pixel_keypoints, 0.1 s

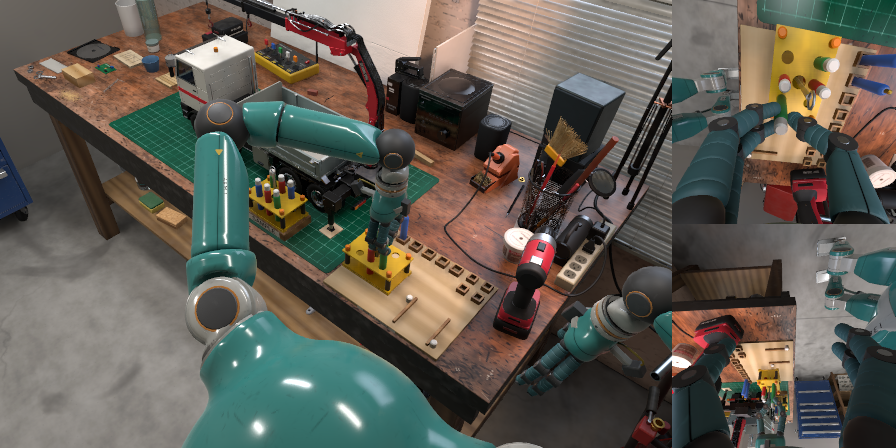R 339 213 860, -25 53 81, -67 51 -54, 110, tips 0 -64 146, 12 63 147, -12 63 147. L 102 40 1102, 0 72 70, 59 -56 58, 6, tips 0 12 146, 12 -12 146, -12 -11 147. Base. Camera 1735, 0 -73 -69

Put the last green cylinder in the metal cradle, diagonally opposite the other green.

R757655500728659501689739498t500500500i500500500m500500500 L552466504551526502546535505t500496498i500503499m500505498 B500500500
